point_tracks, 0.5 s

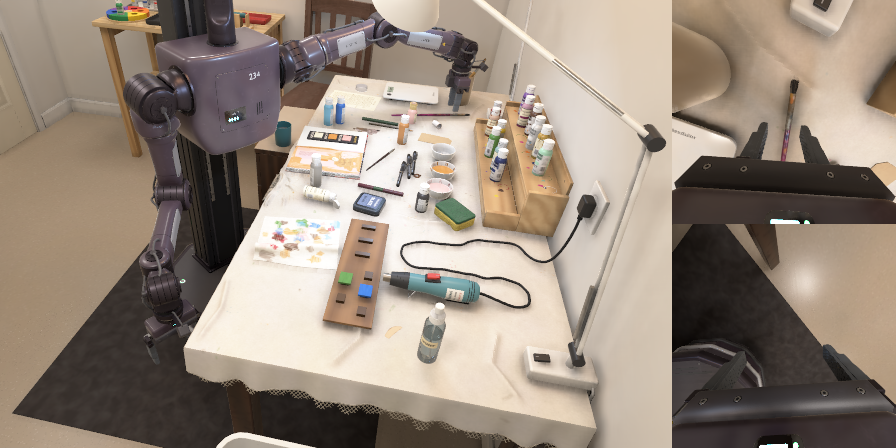R -407 313 1188, -5 79 62, -72 40 -57, 110. L 444 -449 1746, -5 78 62, 12 62 -78, 45. Base. Camera 1491, 5 -79 -61
0: (168.8, 313.5, 1.114)
1: (199.3, 331.0, 1.225)
2: (153.1, 358.9, 1.151)
10: (459.2, 73.0, 1.672)
11: (455.1, 108.0, 1.721)
12: (449.6, 100.7, 1.771)
base: (0.000, 0.000, 0.000)

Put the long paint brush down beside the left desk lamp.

0: (168.7, 313.5, 1.114)
1: (199.2, 331.0, 1.225)
2: (153.0, 358.9, 1.151)
10: (462.0, 74.5, 1.671)
11: (457.8, 109.5, 1.719)
12: (452.6, 102.3, 1.770)
